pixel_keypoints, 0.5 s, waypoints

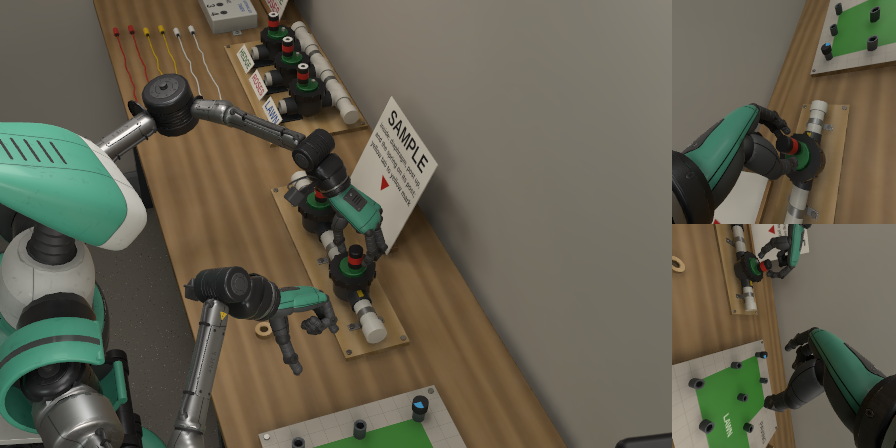R -33 187 1355, 39 83 40, 56 -56 61, 56, tips 15 -2 124, 15 95 125, 6 43 74, -10 40 66, -21 39 59. L 36 54 1657, -4 72 69, -87 -36 32, 38, tips 15 -20 124, 23 -73 126, 6 -73 125, -10 -39 63, -22 -39 56. Base. Camera 1317, 3 -72 -69

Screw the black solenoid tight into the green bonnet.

R446587500463705499493655501t500500500i500500500m500500499r500500500l500500499 L522472501507549489530535512t500500500i500500500m500500500r500499502l501500502 B500500500
